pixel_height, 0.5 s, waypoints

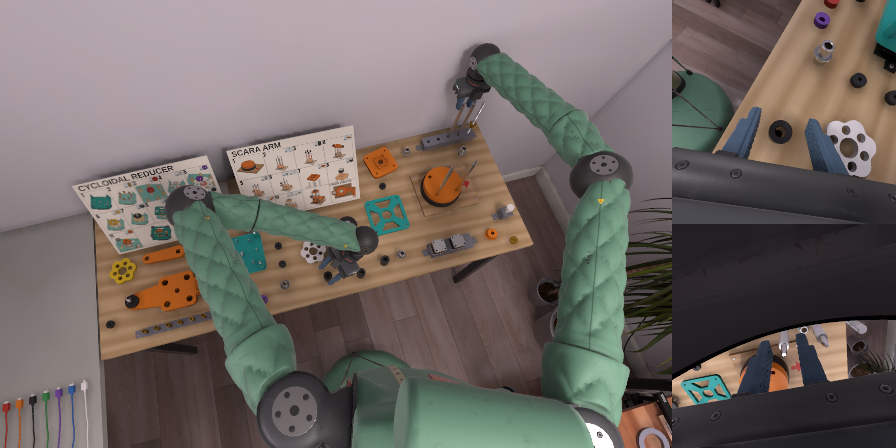R 441 1097 855, 1 100 0, 97 -1 26, 28. L -33 1260 294, -56 77 -32, -49 0 87, 52. Base. Camera 1329, 0 94 35, 100 0 0

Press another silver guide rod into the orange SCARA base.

R459113182500500500500 L326273069 B500500500
